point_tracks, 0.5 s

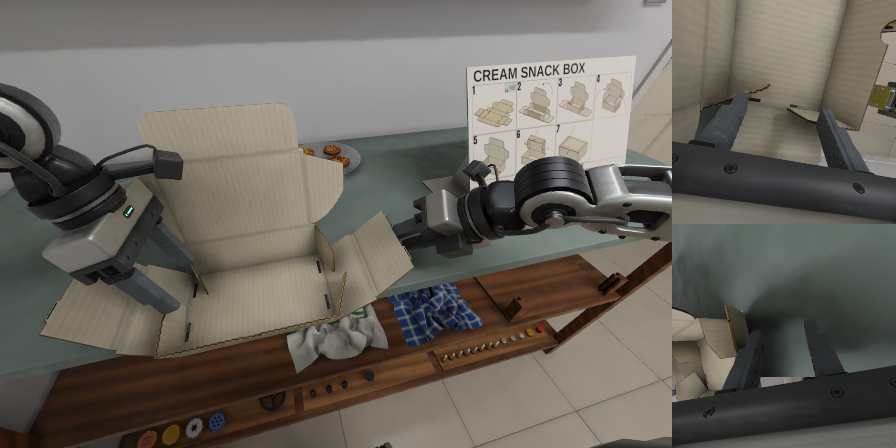R 106 27 434, -59 29 75, 80 32 51, 40. L -213 72 339, 26 72 64, 21 61 -76, 69. Base. Camera 363, 0 -74 -67
0: (468.0, 217.5, 0.344)
1: (385.5, 234.0, 0.418)
2: (409.7, 244.2, 0.449)
10: (95.1, 208.8, 0.262)
11: (163.6, 306.4, 0.305)
12: (181.9, 253.8, 0.373)
base: (0.000, 0.000, 0.000)

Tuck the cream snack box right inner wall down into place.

0: (450.0, 214.8, 0.357)
1: (367.2, 229.5, 0.419)
2: (395.8, 243.6, 0.461)
10: (98.5, 215.1, 0.265)
11: (166.1, 310.6, 0.309)
12: (183.7, 257.1, 0.377)
